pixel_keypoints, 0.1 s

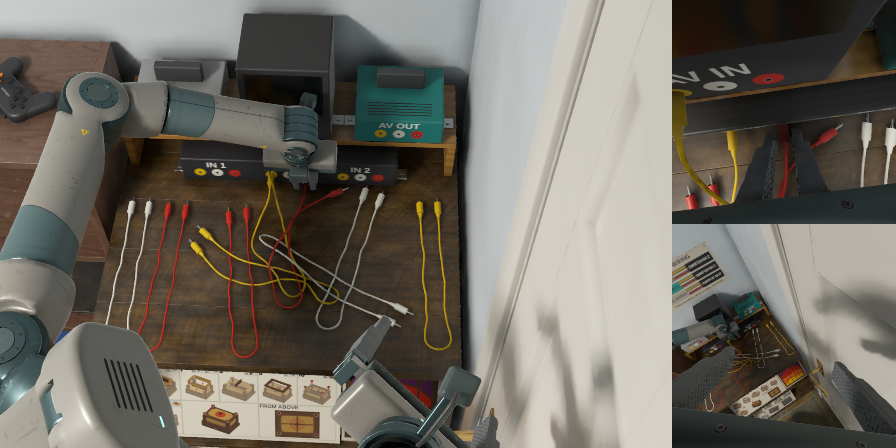R 92 150 922, 23 -19 95, 73 68 -4, 128. L -60 -81 1851, 2 29 96, 100 4 -4, 20. Base. Camera 1527, -1 -56 -83

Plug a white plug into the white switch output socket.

R576805500 L462390477477425478456423479 B500500500
